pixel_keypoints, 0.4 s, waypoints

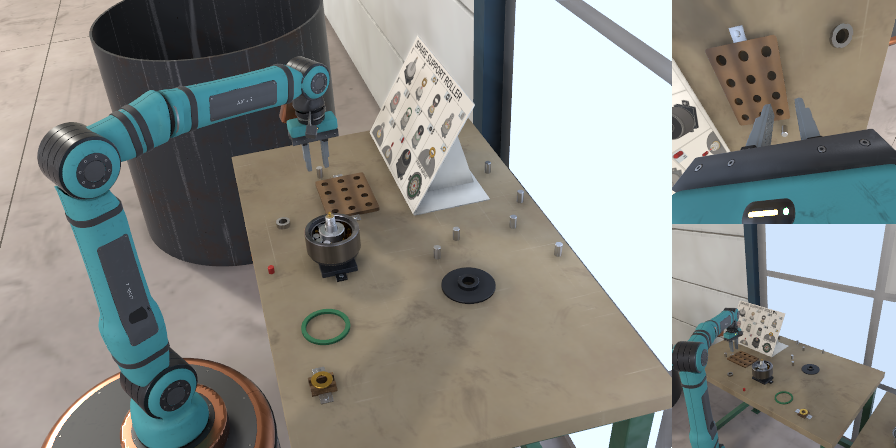R -45 -146 1835, 10 81 58, -96 23 -16, 30. Base. Camera 1063, -10 -80 -59

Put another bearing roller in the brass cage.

R476336558490395557471402557 B500500500
